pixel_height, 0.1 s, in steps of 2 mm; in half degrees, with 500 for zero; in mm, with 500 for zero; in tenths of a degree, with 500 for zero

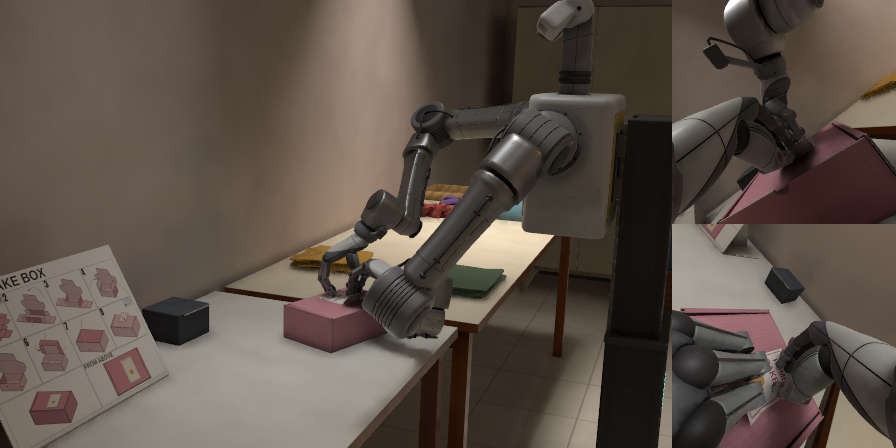R 23 550 1929, 4 100 0, -100 4 7, 21, tips 15 30 134, 24 67 134, 7 69 134, -11 72 131. L 69 538 1878, -56 67 49, 49 75 -45, 1, tips 17 -41 134, 24 -59 135, 7 -59 135, -11 -58 131. Base. Camera 1429, 0 19 98, 100 -2 0

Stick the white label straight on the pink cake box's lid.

R341293436500500499503t500500500i501505501m500502501r500500500 L359291446500500500502t500500499i500498500m500497500r500497500 B500500500
